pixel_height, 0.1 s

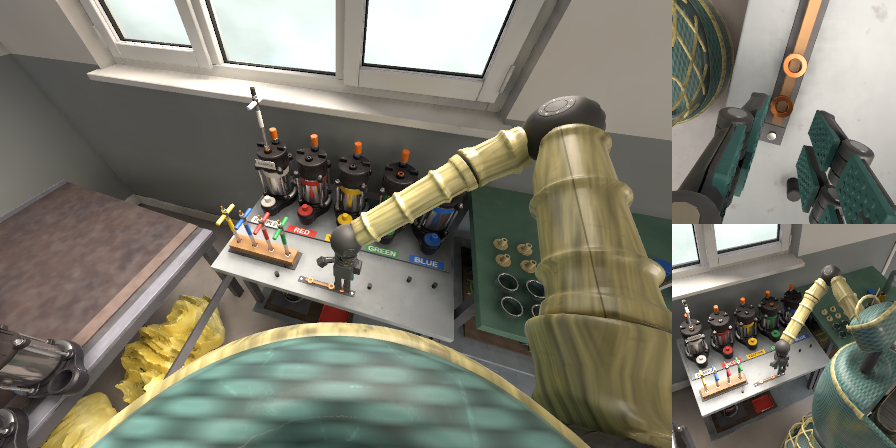R 29 749 373, 1 100 0, 29 0 96, 34. Base. Camera 822, 0 77 64, 100 0 0

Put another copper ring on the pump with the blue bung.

R343282060500500500500 B500500500
